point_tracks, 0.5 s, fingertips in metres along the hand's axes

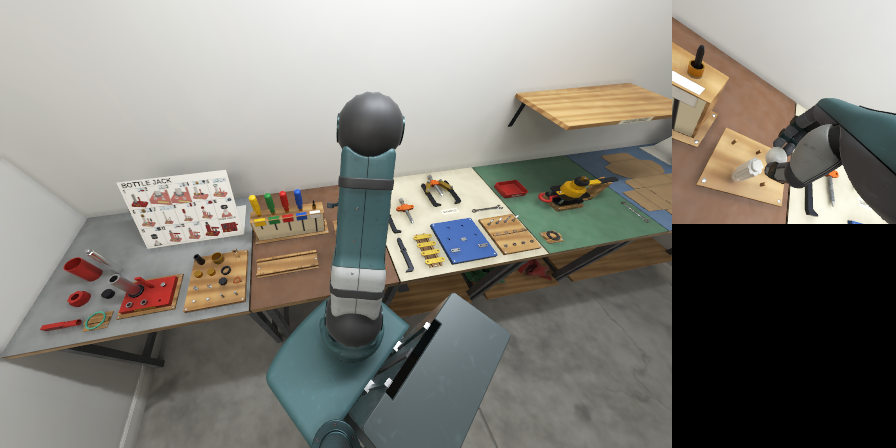R 59 -50 921, 0 62 79, 9 -78 62, 20, tips 15 28 124, 21 63 126, 4 63 125. Base. Head -46 52. Camera 866, 0 -62 -79
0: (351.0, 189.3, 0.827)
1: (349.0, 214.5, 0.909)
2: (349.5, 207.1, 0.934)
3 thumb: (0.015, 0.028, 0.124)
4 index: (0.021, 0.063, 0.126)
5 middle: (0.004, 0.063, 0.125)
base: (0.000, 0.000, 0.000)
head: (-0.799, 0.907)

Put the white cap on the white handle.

0: (350.2, 198.1, 0.866)
1: (348.6, 220.2, 0.952)
2: (348.9, 215.5, 0.968)
3 thumb: (0.017, 0.037, 0.122)
4 index: (0.021, 0.057, 0.124)
5 middle: (0.004, 0.061, 0.124)
head: (-0.798, 0.907)
